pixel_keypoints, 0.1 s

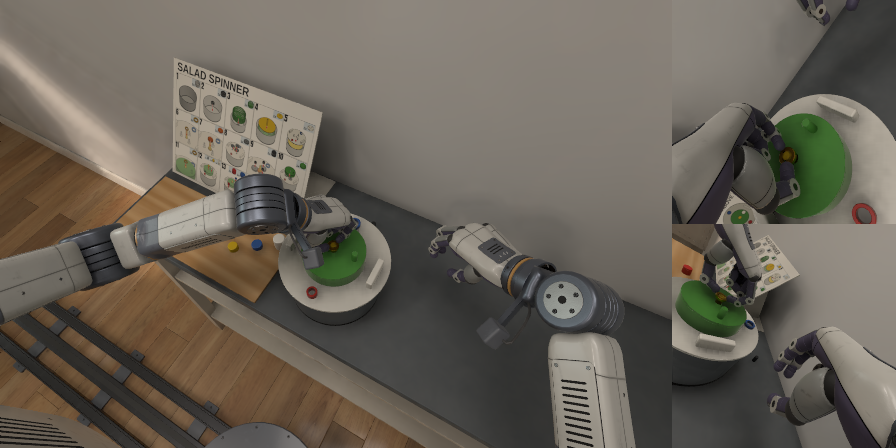R 190 65 619, -15 27 95, -48 -86 17, 27, tips 15 26 124, 24 68 126, 6 68 125, -9 40 66, -21 39 60. L -8 40 687, 2 56 83, -81 49 -31, 8, tips 18 -30 106, 18 -61 108, 6 -45 64, -10 -42 58, -21 -41 52. Base. Camera 753, -2 -55 -83

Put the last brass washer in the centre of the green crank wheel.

R646532500615570501602539499t500499500i500500500m500500500r500500500l500500500 L493480513490537512500529510t500499499i500504498m500500500r500501500l500500500 B500500500
